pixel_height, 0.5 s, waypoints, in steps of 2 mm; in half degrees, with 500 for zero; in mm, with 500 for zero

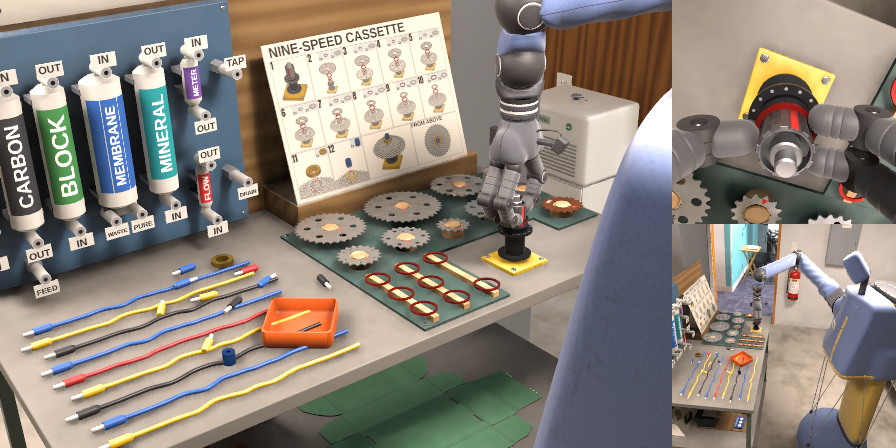R 272 617 1369, 0 100 0, -65 0 -76, 30, tips 0 -28 159, 15 25 160, -15 25 160. Camera 1521, -2 41 91, 100 5 0

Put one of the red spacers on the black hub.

R515222447500500500485t500504498i500498499m500499500
